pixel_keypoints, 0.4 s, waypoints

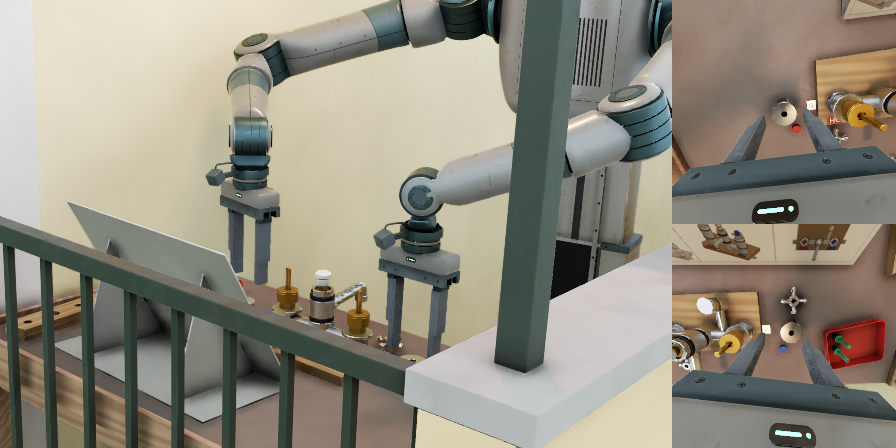R -164 90 1903, -4 96 27, -63 -23 74, 69. L 128 199 1676, -5 96 26, -77 -20 61, 69. Base. Camera 701, 4 -96 -26

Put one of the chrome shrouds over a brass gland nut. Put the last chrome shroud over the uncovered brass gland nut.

R407500510423599513390583506 L581575500 B500500500
